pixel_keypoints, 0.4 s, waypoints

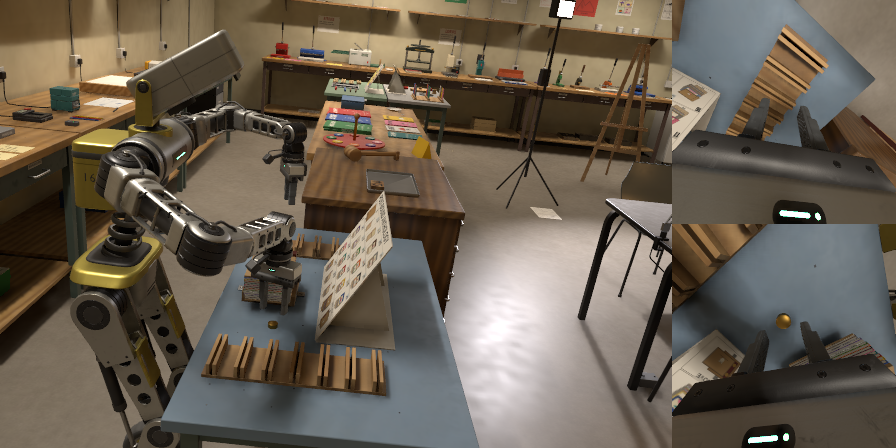R -151 200 1396, -10 93 35, -92 -22 32, 45. L -146 -81 1815, -10 93 35, -33 -36 87, 40. Base. Camera 742, 10 -93 -35

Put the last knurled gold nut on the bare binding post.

R440577511448648511426638511 L456406500 B500500500
